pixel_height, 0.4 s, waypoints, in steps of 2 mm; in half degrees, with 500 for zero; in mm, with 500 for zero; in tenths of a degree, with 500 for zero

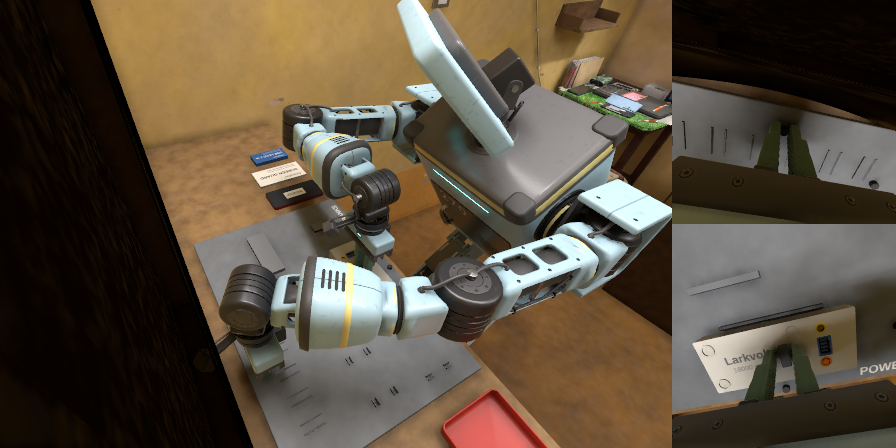R 92 617 533, -1 100 -1, -51 0 86, 21. L -101 638 306, 0 100 0, -51 0 86, 11. Base. Camera 1483, 3 68 73, 100 -5 0

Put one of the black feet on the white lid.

R362262436500499500505 L261362426500500500489 B500500500
